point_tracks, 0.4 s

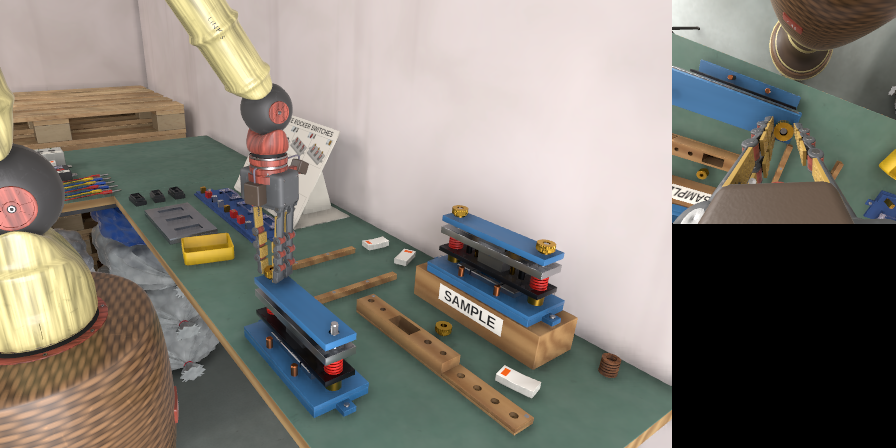R -114 73 915, -1 93 38, -84 -22 50, 32. Base. Camera 570, 2 -92 -38
0: (269.2, 200.9, 0.870)
1: (282.8, 267.6, 0.902)
2: (260.5, 260.1, 0.928)
base: (0.000, 0.000, 0.000)

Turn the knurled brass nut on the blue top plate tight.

0: (269.1, 201.0, 0.870)
1: (284.0, 269.5, 0.896)
2: (259.6, 258.3, 0.936)
